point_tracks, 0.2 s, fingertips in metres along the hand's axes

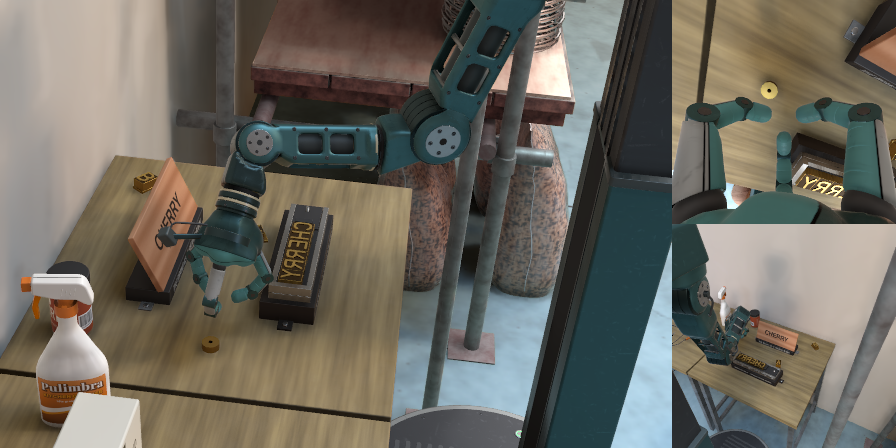R -172 116 1561, -19 83 53, 21 -49 85, 32, tips 0 -24 137, 21 12 136, -21 12 136. Camera 1791, 6 -83 -56
0: (229.6, 234.4, 1.497)
1: (213.3, 311.0, 1.539)
2: (223.8, 291.6, 1.582)
3 thumb: (0.000, -0.024, 0.137)
4 index: (0.021, 0.012, 0.136)
5 middle: (-0.021, 0.012, 0.136)

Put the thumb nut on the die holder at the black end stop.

0: (213.2, 254.4, 1.488)
1: (207.0, 331.7, 1.532)
2: (215.2, 309.8, 1.575)
5 middle: (-0.022, 0.012, 0.136)
